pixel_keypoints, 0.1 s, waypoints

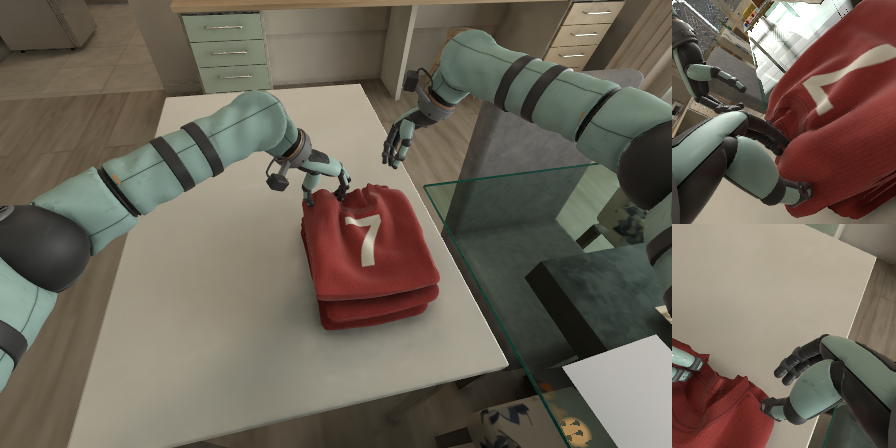R 110 -124 596, -32 90 29, -21 -37 90, 26, tips 13 20 104, 18 58 105, 4 59 105. L -21 -49 578, -4 64 77, -93 26 -27, 45, tips 13 -11 104, 18 -68 106, 3 -68 105. Base. Head -8 38. Camera 504, 3 -63 -77

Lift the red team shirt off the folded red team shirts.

R579312500560408495550402504t500499500i500500500m500500500 L490382500477464505499456496t500491500i500512500m500511500 B500500500 E498502
